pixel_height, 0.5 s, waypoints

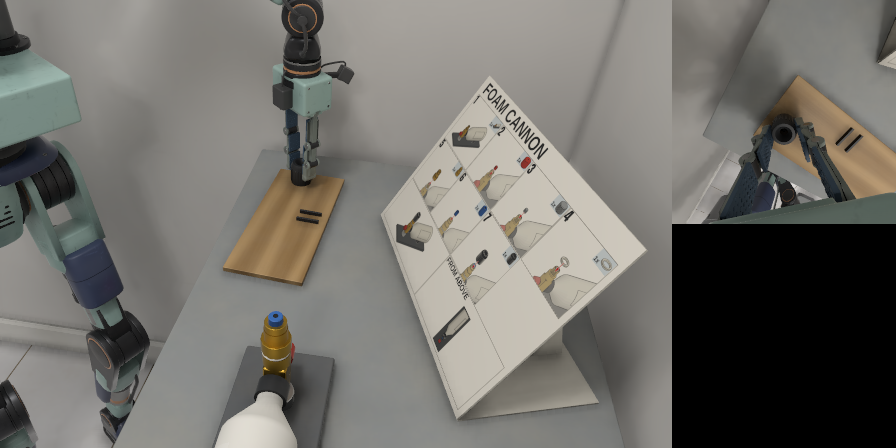R -41 571 913, 0 100 1, 63 1 -78, 36. Camera 620, 3 61 79, 100 -4 0

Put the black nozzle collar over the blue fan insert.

R300131126500500500490
